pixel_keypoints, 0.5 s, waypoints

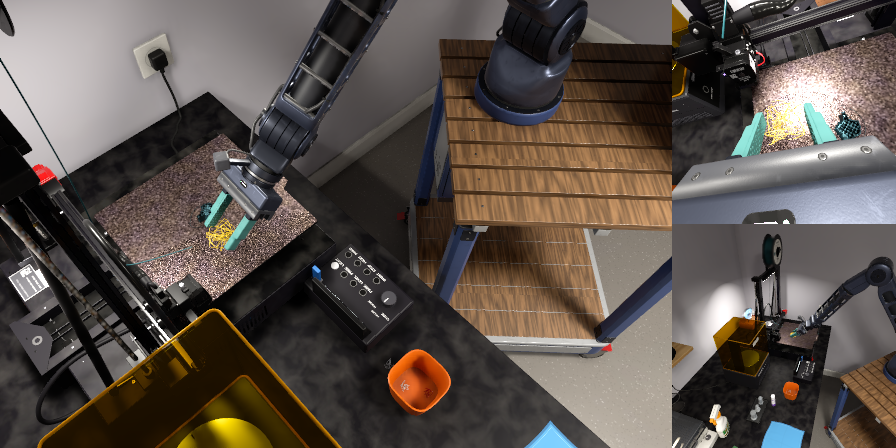R -204 15 991, -56 77 31, -65 -64 41, 53. Camera 1035, 0 -54 -84

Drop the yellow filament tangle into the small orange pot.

R483485482461584479441559467
